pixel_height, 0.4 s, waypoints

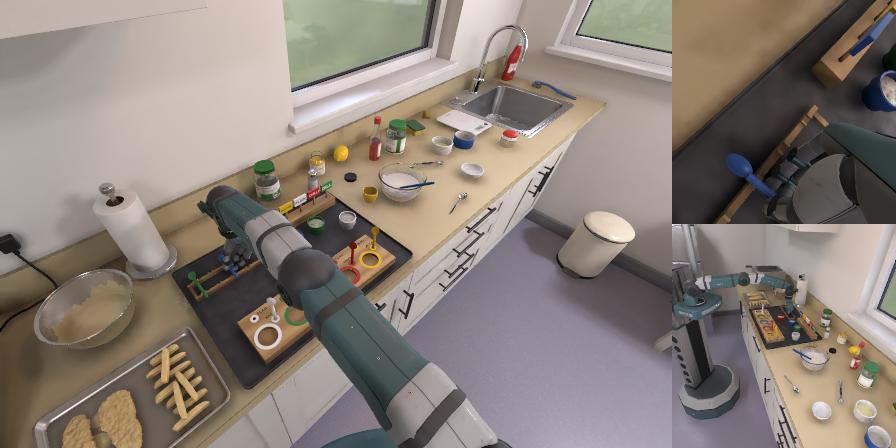R -301 724 565, -45 80 -40, 60 60 53, 4, tips 15 37 125, 25 55 126, 7 56 126. Base. Head -2 44. Camera 752, 0 70 71, 100 0 0

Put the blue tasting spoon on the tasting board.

R231224182520510516496t501507498i499496499m500496498 B500500500
